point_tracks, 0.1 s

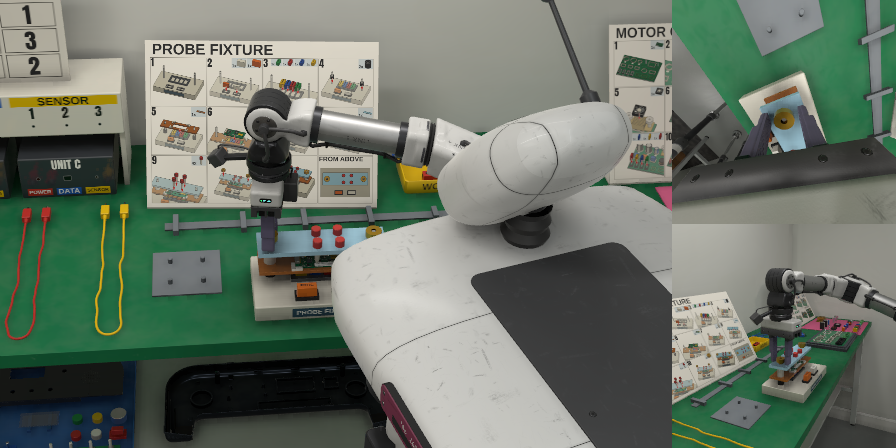R -107 17 1809, -3 81 59, 5 -59 81, 39. Camera 1205, 3 -80 -60
0: (268.1, 171.9, 1.738)
1: (266.9, 244.7, 1.785)
2: (270.4, 223.0, 1.832)

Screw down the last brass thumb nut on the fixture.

0: (268.0, 171.9, 1.738)
1: (271.8, 244.6, 1.786)
2: (265.5, 223.1, 1.832)
